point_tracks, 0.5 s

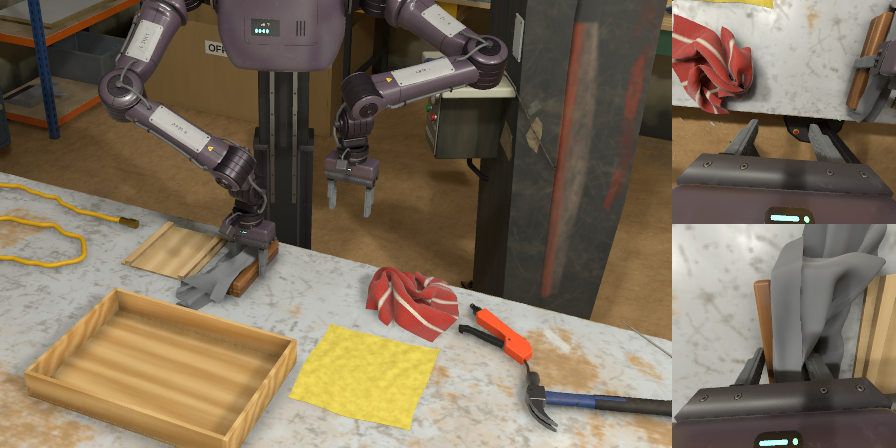R -197 97 1904, -3 85 53, -93 -22 30, 54. L 31 -38 1855, -4 85 53, -93 -22 29, 72. Base. Camera 1114, 3 -85 -53
0: (247.6, 220.5, 1.841)
1: (263.5, 269.0, 1.893)
2: (234.6, 261.4, 1.916)
10: (351.3, 157.8, 1.791)
11: (329.6, 201.4, 1.868)
12: (368.3, 210.3, 1.841)
base: (0.000, 0.000, 0.000)

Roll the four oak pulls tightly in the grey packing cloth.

0: (247.3, 213.5, 1.832)
1: (263.4, 262.5, 1.883)
2: (234.3, 255.0, 1.906)
10: (351.3, 157.9, 1.791)
11: (329.6, 201.4, 1.868)
12: (368.2, 210.4, 1.841)
